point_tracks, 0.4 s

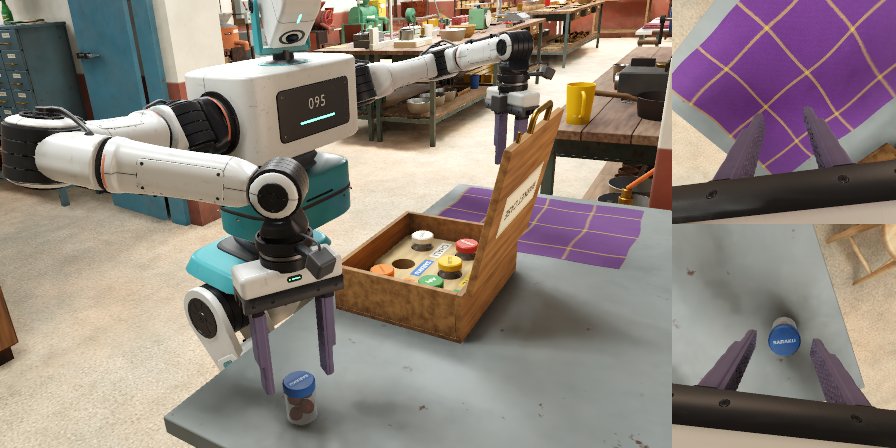R -51 197 756, 6 92 38, -91 21 -37, 72. L 400 -143 1317, 6 92 38, 37 33 -87, 52. Base. Camera 538, -6 -92 -38
0: (288.8, 292.0, 0.710)
1: (328.5, 360.8, 0.773)
2: (263.8, 382.0, 0.739)
10: (510.5, 109.3, 1.271)
11: (517.8, 164.8, 1.286)
12: (498.1, 157.4, 1.348)
base: (0.000, 0.000, 0.000)

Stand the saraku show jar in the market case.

0: (290.1, 306.3, 0.717)
1: (318.4, 377.1, 0.773)
2: (277.2, 391.0, 0.751)
